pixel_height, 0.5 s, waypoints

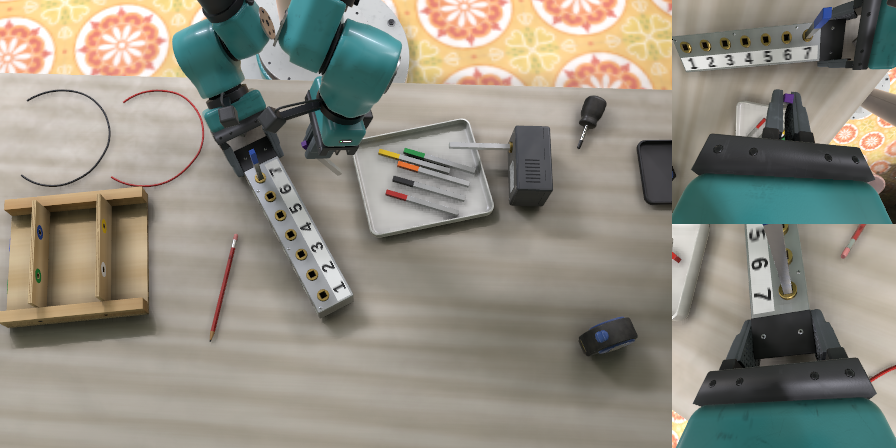R -166 1116 507, 37 60 -71, -89 0 -46, 60. L -58 983 465, -34 93 -16, -23 8 97, 7. Camera 1140, -3 94 33, 100 3 0

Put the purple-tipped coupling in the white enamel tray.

R256158023500501500490 L368146110506533414493
